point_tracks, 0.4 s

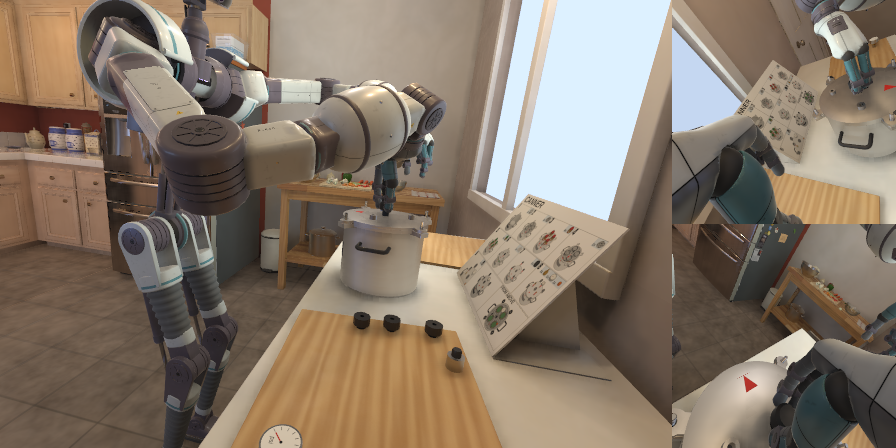R 129 -55 838, -5 97 25, -12 -25 96, 26, tips 21 33 153, 34 77 154, 9 81 154. L 270 -182 1103, -9 97 23, -45 -25 86, 37, tips 21 -19 154, 21 -97 155, 9 -55 93. Base. Camera 1213, 8 -97 -24
0: (388.6, 154.8, 0.809)
1: (387.0, 203.6, 0.816)
2: (382.3, 200.3, 0.860)
3: (0.021, 0.033, 0.153)
4: (0.034, 0.077, 0.154)
5: (0.009, 0.081, 0.154)
10: (419.1, 133.7, 1.075)
11: (408.6, 169.1, 1.127)
12: (419.5, 170.8, 1.079)
13: (0.021, -0.019, 0.154)
14: (0.021, -0.097, 0.155)
15: (0.009, -0.055, 0.093)
base: (0.000, 0.000, 0.000)

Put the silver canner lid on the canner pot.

0: (388.1, 155.2, 0.810)
1: (385.7, 203.4, 0.825)
2: (382.6, 201.2, 0.854)
3: (0.022, 0.049, 0.149)
4: (0.033, 0.070, 0.152)
5: (0.009, 0.072, 0.151)
10: (418.8, 133.7, 1.075)
11: (408.4, 169.0, 1.128)
12: (419.2, 170.8, 1.079)
14: (0.021, -0.096, 0.155)
15: (0.009, -0.054, 0.093)
